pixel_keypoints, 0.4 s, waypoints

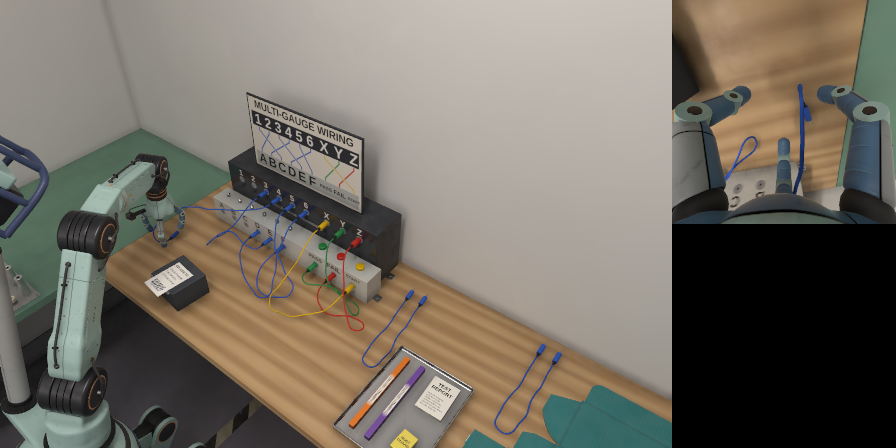R -535 26 1704, -6 74 67, -19 -67 72, 86, tips 0 -50 147, 43 25 147, -46 26 147. Base. Camera 1186, -3 -76 -65

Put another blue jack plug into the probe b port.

R320455488326515490328484487t500500500i500500500m504498499 B500500500
